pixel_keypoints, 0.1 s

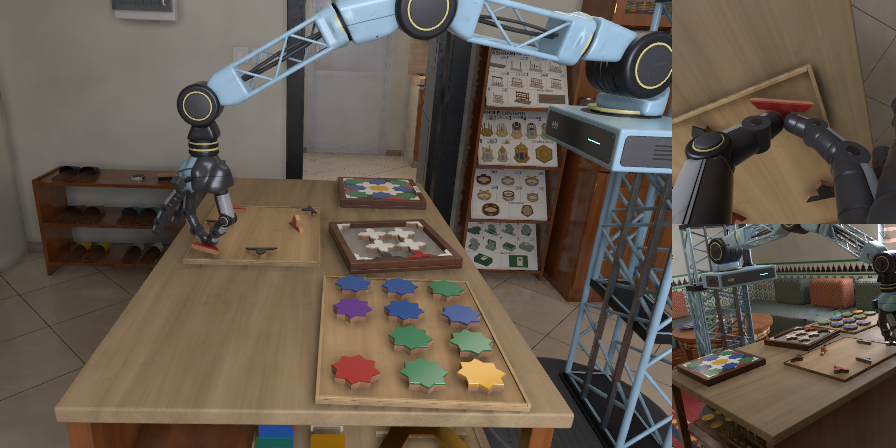R -275 23 1106, -4 94 34, -92 -16 36, 0, tips 0 -12 174, 30 111 168, 0 9 176, -30 112 167. Base. Camera 466, 4 -94 -34

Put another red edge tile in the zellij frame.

R376422496381505496374502497t500509496i500498501m500485493r500497501 B500500500
